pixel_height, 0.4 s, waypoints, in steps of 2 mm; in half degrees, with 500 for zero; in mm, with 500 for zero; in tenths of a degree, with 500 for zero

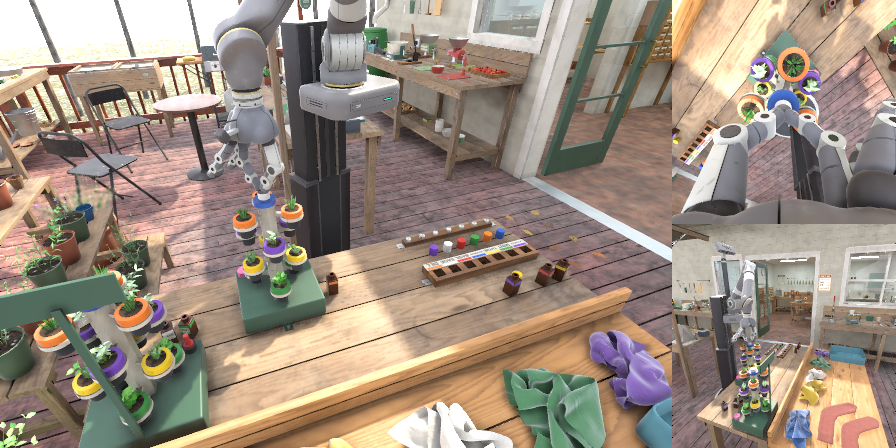R -182 359 723, 0 100 -1, -87 0 49, 0, tips 0 -11 177, 30 123 159, 0 9 179, -30 120 162. Base. Camera 1520, -1 55 83, 100 2 0

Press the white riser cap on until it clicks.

R261185574500500499500t500510495i500493506m500483492r500496503 B500500500
